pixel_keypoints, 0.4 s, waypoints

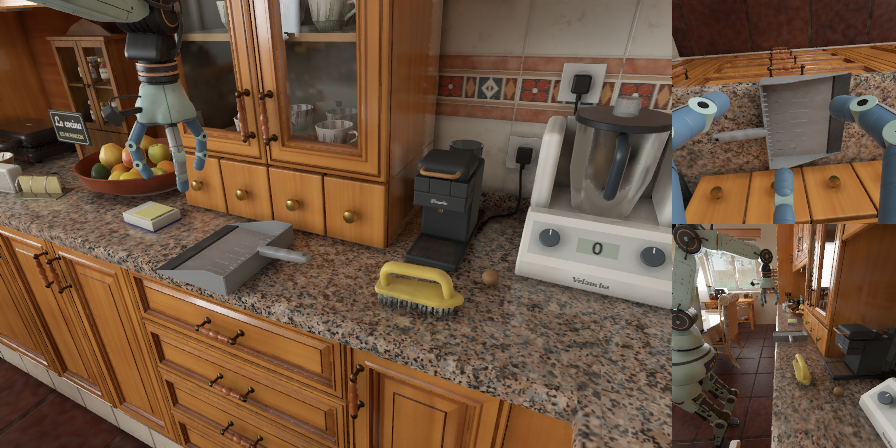R -274 -90 731, -2 87 49, -48 -44 76, 85, tips 0 -56 147, 42 24 147, -42 24 147. Camera 1418, -4 -89 -46

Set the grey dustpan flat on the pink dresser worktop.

R348335536355451544359421528t500516500i492495500m508495500
